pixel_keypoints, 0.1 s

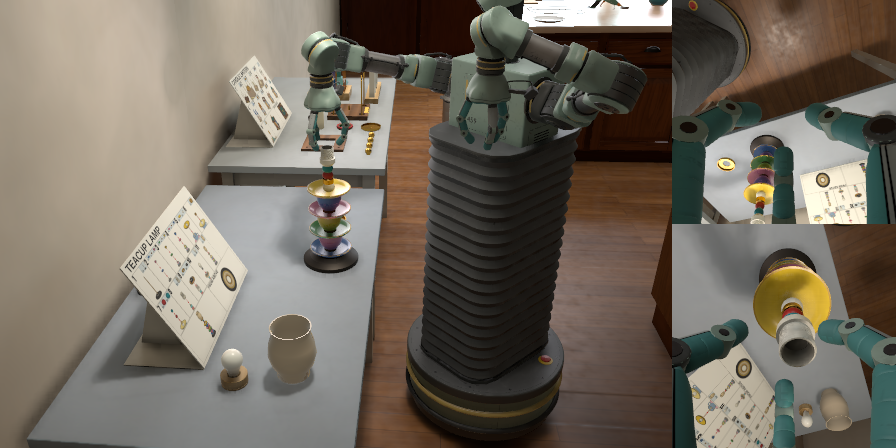R -32 -223 1718, 3 89 46, 49 39 -78, 64, tips 0 -41 147, 34 19 147, -34 20 147. L 328 -188 1422, 2 88 47, 6 47 -88, 41, tips 0 28 146, 25 -15 146, -25 -15 146. Base. Camera 1704, -3 -88 -47

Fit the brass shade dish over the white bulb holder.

R476322534469375541490394525t500481500i518511500m483510500 L650293500649379502642366498t500500500i500500500m500500500 B500500500
